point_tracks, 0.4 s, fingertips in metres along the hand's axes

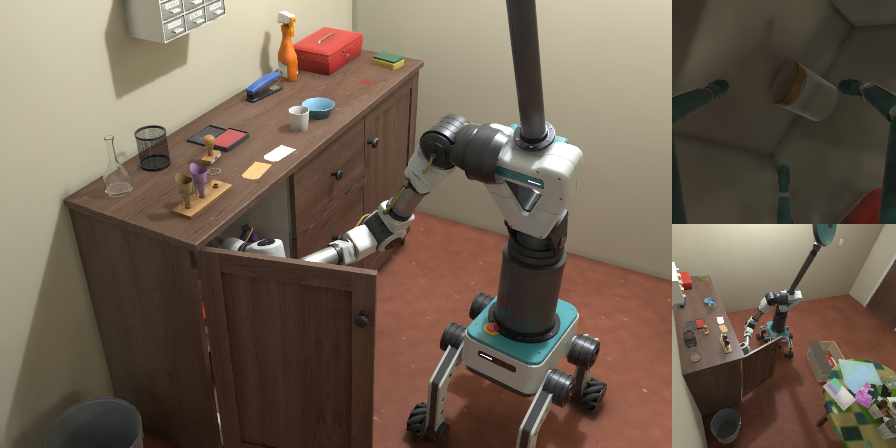R -400 74 2036, -79 -2 61, 28 88 39, 140, tips 0 -76 199, 66 38 200, -66 38 200. Base. Camera 1317, -1 -83 -55
0: (221.3, 251.5, 1.963)
1: (180.8, 224.3, 2.005)
2: (201.1, 273.9, 2.068)
3 thumb: (0.000, -0.076, 0.199)
4 index: (0.066, 0.038, 0.200)
5 middle: (-0.066, 0.038, 0.200)
base: (0.000, 0.000, 0.000)

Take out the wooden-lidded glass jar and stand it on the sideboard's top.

0: (211.7, 247.2, 1.984)
1: (172.6, 220.7, 2.030)
2: (193.1, 270.3, 2.089)
